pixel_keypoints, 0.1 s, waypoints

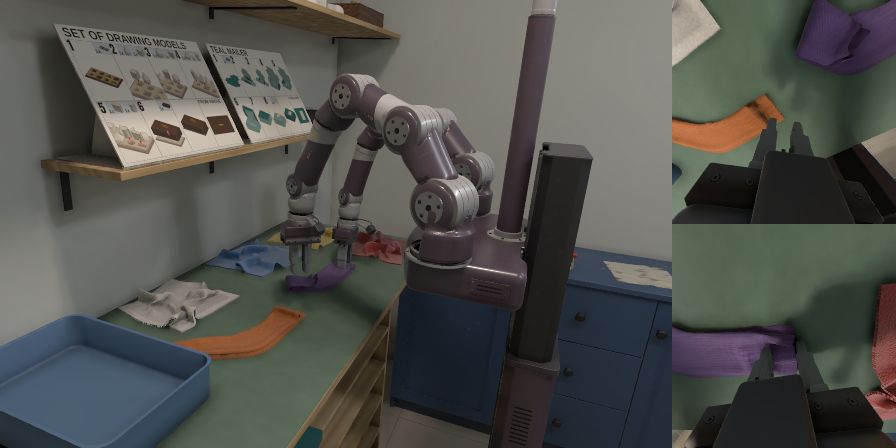R 27 130 1581, -9 97 20, 37 -16 91, 35. L -96 115 1253, -5 96 29, 92 -6 38, 22. Base. Camera 1463, 5 -95 -29

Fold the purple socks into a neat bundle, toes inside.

R510506499504560503509555497 L464499501470562500455565500 B501501500
